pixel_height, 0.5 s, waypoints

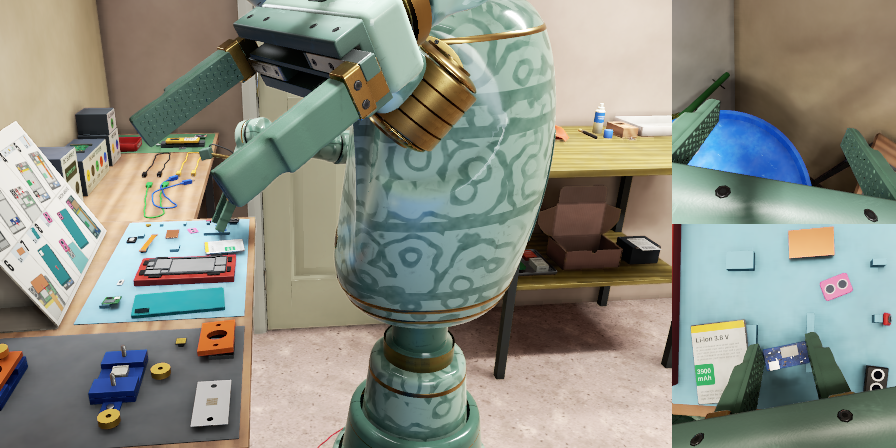R -256 491 1237, -41 90 -15, -34 0 94, 39. L -76 80 313, -72 50 -49, -57 -2 82, 110. Base. Camera 531, 0 37 93, 100 -1 0

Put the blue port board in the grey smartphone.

R218234049500516500493 L192144451 B500500500
